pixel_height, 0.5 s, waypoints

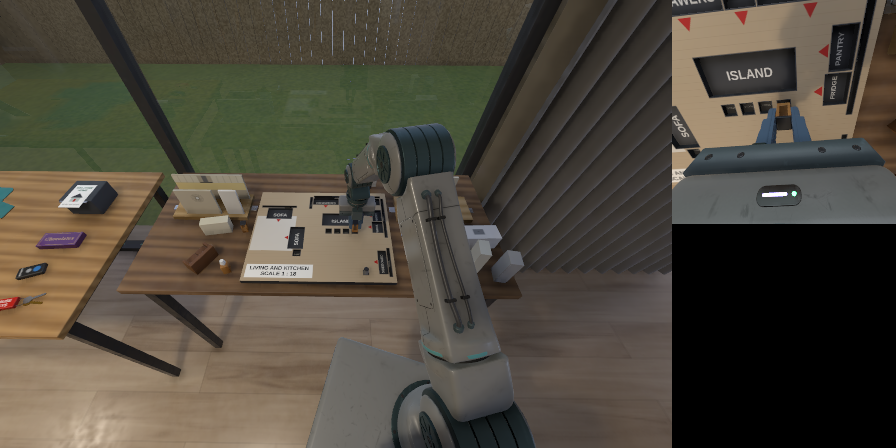R 66 719 576, 0 100 0, 100 0 -2, 19. Base. Camera 777, 0 78 63, 100 0 0

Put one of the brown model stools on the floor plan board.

R354227039500500500492 B500500500
